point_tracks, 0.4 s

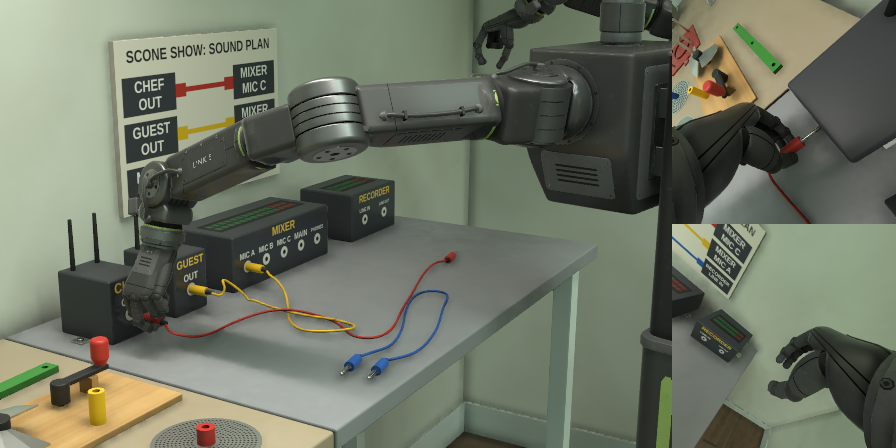R 319 -334 2022, -14 93 33, -83 -30 47, 25, tips 13 21 104, 20 58 105, 6 59 105, -8 33 55, -18 33 50. L -268 140 1456, 16 81 56, 49 -56 67, 10, tips 13 -27 104, 20 -49 105, 5 -50 105, -8 -36 47, -18 -35 43. Base. Camera 533, -1 -97 -25
0: (501.8, 1.6, 1.982)
1: (500.3, 62.9, 2.011)
2: (480.4, 58.1, 2.033)
3: (0.013, 0.021, 0.104)
4: (0.020, 0.058, 0.105)
5: (0.006, 0.059, 0.105)
6: (-0.008, 0.033, 0.055)
7: (-0.018, 0.033, 0.050)
10: (130.8, 253.3, 1.388)
11: (159.5, 311.5, 1.466)
12: (147.1, 324.2, 1.446)
13: (0.013, -0.027, 0.104)
14: (0.020, -0.049, 0.105)
15: (0.005, -0.050, 0.105)
16: (-0.008, -0.036, 0.047)
17: (-0.018, -0.035, 0.043)
base: (0.000, 0.000, 0.000)

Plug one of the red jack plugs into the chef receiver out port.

0: (501.7, 1.6, 1.982)
1: (500.3, 62.9, 2.011)
2: (480.2, 58.1, 2.033)
5: (0.006, 0.058, 0.105)
6: (-0.009, 0.034, 0.055)
10: (128.3, 252.7, 1.391)
11: (154.8, 312.9, 1.465)
12: (146.4, 321.3, 1.452)
13: (0.015, -0.042, 0.099)
14: (0.019, -0.040, 0.102)
15: (0.005, -0.043, 0.102)
17: (-0.018, -0.034, 0.044)
